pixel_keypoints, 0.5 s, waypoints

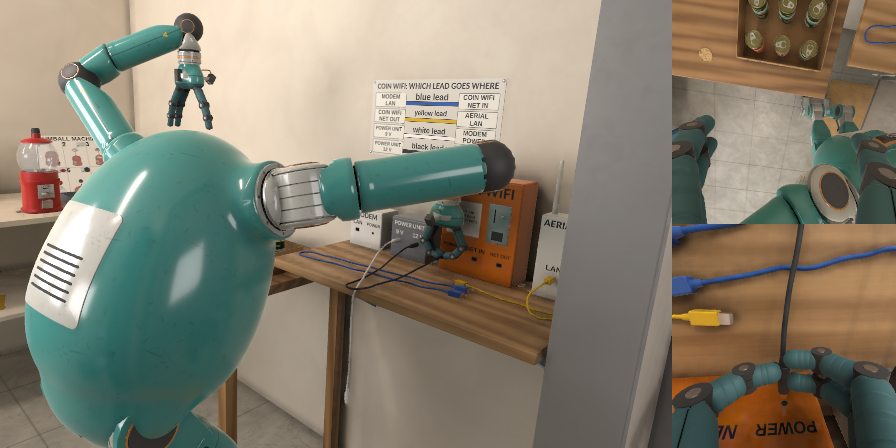R 269 87 1225, -2 95 31, -74 -22 64, 3, tips 0 -11 129, 12 8 130, -12 10 131. L -385 -269 1287, -4 97 22, 79 17 -59, 126, tips 0 75 145, 12 -74 147, -12 -74 147. Base. Camera 1209, 4 -97 -22

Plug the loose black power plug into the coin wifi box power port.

R613480508610549507605546503t500523481i500480487m500479486 L354277500
